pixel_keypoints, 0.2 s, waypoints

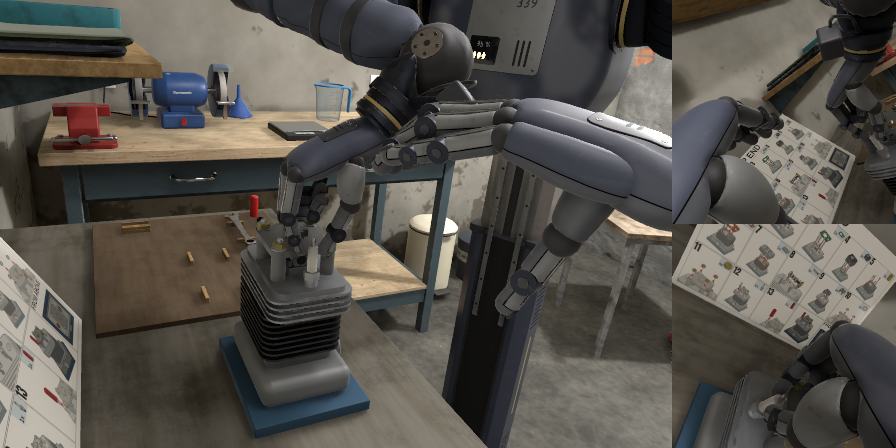R -23 21 535, -13 93 35, -96 -4 -27, 2, tips 15 35 124, 16 60 124, 7 43 73, -10 40 66, -21 39 59. L 82 1 343, -57 53 63, 55 81 -18, 96, tips 15 12 123, 21 -106 124, 4 -107 125, -13 -107 121, -28 -103 103. Base. Camera 1286, 7 -93 -36

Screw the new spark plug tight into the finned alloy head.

R489357506483525505469528497t500497501i500502501m500500501r500500501l500500501 L781320502672608501569399502t500499501i500500500m500501500l500498500 B500500500
